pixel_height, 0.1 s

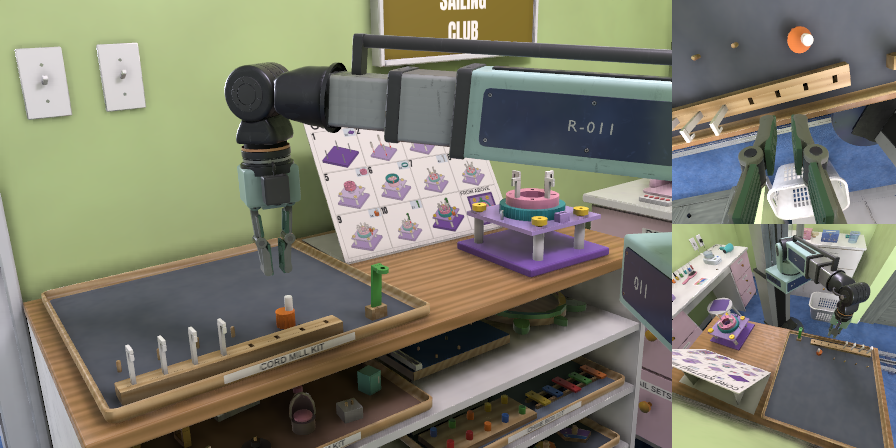R -97 290 825, 0 100 0, 94 0 33, 13. Base. Camera 421, -1 28 96, 100 5 0

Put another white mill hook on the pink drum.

R232282118500480500500 B500500500
